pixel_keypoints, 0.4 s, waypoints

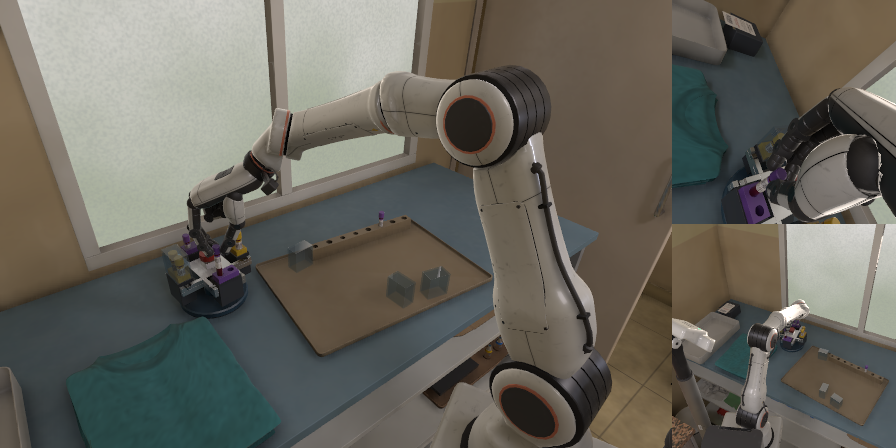R -251 47 917, -11 84 53, -99 -11 -4, 5, tips 21 53 177, 34 82 178, 9 78 178, -14 61 80, -32 59 72. Base. Camera 709, 1 -85 -52

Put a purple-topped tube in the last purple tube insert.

R380460501387533501378533502t501506499i498497499m500497499r500500500l501499502 B500500500
